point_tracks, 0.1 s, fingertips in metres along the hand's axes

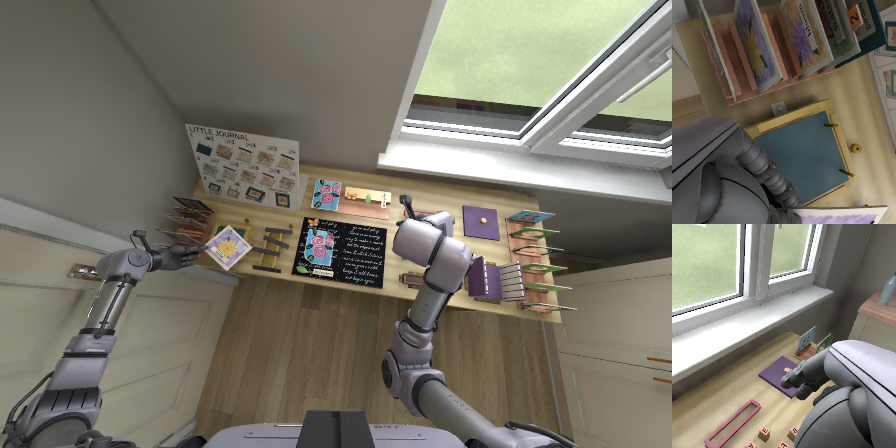R 234 -10 618, -8 -6 100, 98 -16 7, 96, tips 15 -12 123, 26 105 124, 5 106 125, -16 106 122, -40 102 103. L -463 84 784, 85 -13 51, 49 -13 -86, 0, tips 15 -41 124, 21 -53 126, 5 -52 125, -12 -42 56, -28 -40 51. Base. Camera 1722, 0 -37 -93
0: (444.5, 221.7, 0.498)
1: (399.7, 222.8, 0.614)
2: (440.1, 216.1, 0.622)
3 thumb: (0.015, -0.012, 0.123)
4 index: (0.026, 0.105, 0.124)
5 middle: (0.005, 0.106, 0.125)
6 ring: (-0.016, 0.106, 0.122)
7 little: (-0.040, 0.102, 0.103)
10: (159.9, 253.8, 0.723)
11: (202.6, 246.9, 0.775)
12: (202.7, 247.0, 0.793)
13 thumb: (0.015, -0.041, 0.124)
14 index: (0.021, -0.053, 0.126)
15 middle: (0.005, -0.052, 0.125)
16 ring: (-0.012, -0.042, 0.056)
17 little: (-0.028, -0.040, 0.051)
base: (0.000, 0.000, 0.000)

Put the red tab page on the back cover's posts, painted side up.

0: (444.4, 221.8, 0.498)
1: (399.7, 222.8, 0.614)
2: (440.1, 216.1, 0.622)
10: (163.1, 259.8, 0.747)
11: (202.2, 246.4, 0.790)
12: (203.1, 247.3, 0.808)
13 thumb: (0.018, -0.062, 0.115)
14 index: (0.020, -0.041, 0.121)
15 middle: (0.005, -0.043, 0.120)
17 little: (-0.027, -0.040, 0.051)
